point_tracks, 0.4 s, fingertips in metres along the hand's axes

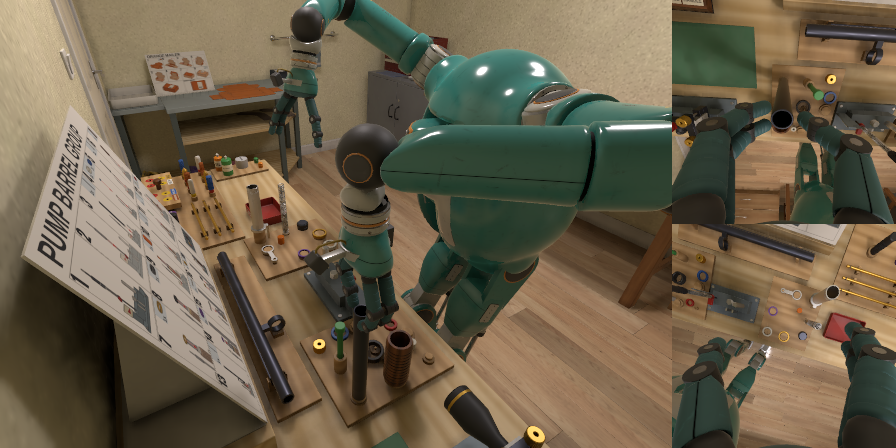R -97 -215 862, -15 92 36, -75 -34 57, 126, tips 0 -75 146, 12 74 147, -12 74 147. L 37 124 523, 1 85 53, -49 -46 74, 28, tips 0 24 145, 12 -22 146, -12 -22 146. Base. Camera 617, -1 -84 -54
0: (300.6, 80.4, 0.819)
1: (316.7, 139.9, 0.820)
2: (274.9, 127.8, 0.903)
3 thumb: (0.000, -0.075, 0.146)
4 index: (0.012, 0.074, 0.147)
5 middle: (-0.012, 0.074, 0.147)
10: (363.3, 240.5, 0.459)
11: (352.0, 297.7, 0.541)
12: (369.9, 318.9, 0.505)
13 thumb: (0.000, 0.024, 0.145)
14 index: (0.012, -0.022, 0.146)
15 middle: (-0.012, -0.022, 0.146)
base: (0.000, 0.000, 0.000)

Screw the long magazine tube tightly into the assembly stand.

0: (300.6, 80.4, 0.819)
1: (316.7, 139.9, 0.820)
2: (274.9, 127.7, 0.903)
10: (363.4, 241.0, 0.459)
11: (353.5, 300.0, 0.537)
12: (368.0, 317.3, 0.508)
13 thumb: (0.000, 0.019, 0.145)
14 index: (0.012, -0.017, 0.146)
15 middle: (-0.012, -0.017, 0.146)
